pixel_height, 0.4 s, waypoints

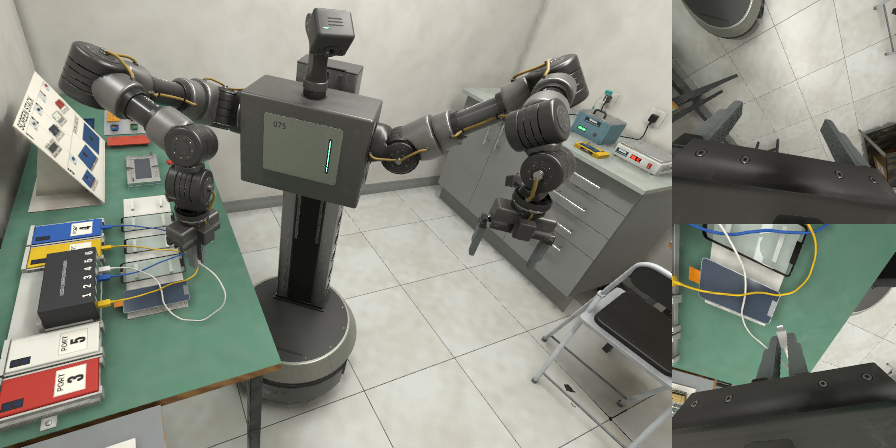R -235 649 669, -1 100 1, 49 0 87, 11. L 417 492 609, 0 100 0, 97 0 -23, 110. Base. Camera 765, 8 60 80, 99 -14 0

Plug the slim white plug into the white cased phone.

R156280118499441500489 L501255273 B500500500
